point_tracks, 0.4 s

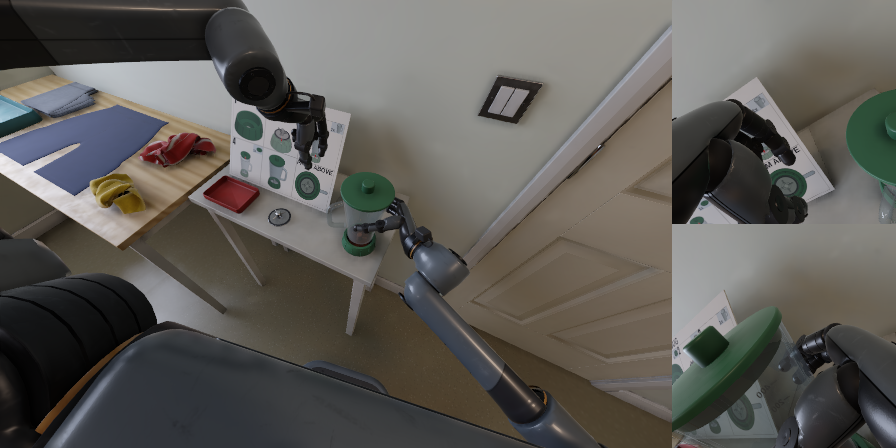R 80 -34 574, -87 -18 45, 43 -72 55, 89, tips 17 -13 121, 28 93 125, 6 91 124, -16 87 121. L -48 -144 482, 3 63 77, -36 73 -58, 18, tips 17 -22 124, 26 -70 125, 6 -44 75, -13 -40 67. Base. Camera 578, 0 -60 -80
0: (416.2, 217.6, 0.520)
1: (358.7, 225.2, 0.544)
2: (374.1, 195.5, 0.604)
3: (0.017, -0.013, 0.121)
4: (0.028, 0.093, 0.125)
5: (0.006, 0.091, 0.124)
6: (-0.016, 0.087, 0.121)
10: (304.5, 93.8, 0.389)
11: (308.2, 159.9, 0.471)
12: (315.7, 149.8, 0.493)
13: (0.017, -0.022, 0.124)
14: (0.026, -0.070, 0.125)
15: (0.006, -0.044, 0.075)
16: (-0.013, -0.040, 0.067)
base: (0.000, 0.000, 0.000)

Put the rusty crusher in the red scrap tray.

0: (444.3, 219.8, 0.489)
1: (383.0, 225.3, 0.517)
2: (394.9, 198.1, 0.569)
3: (0.017, 0.012, 0.124)
4: (0.026, 0.068, 0.124)
5: (0.006, 0.073, 0.122)
6: (-0.015, 0.083, 0.121)
10: (316.1, 136.6, 0.469)
11: (326.5, 189.6, 0.537)
12: (332.8, 180.2, 0.561)
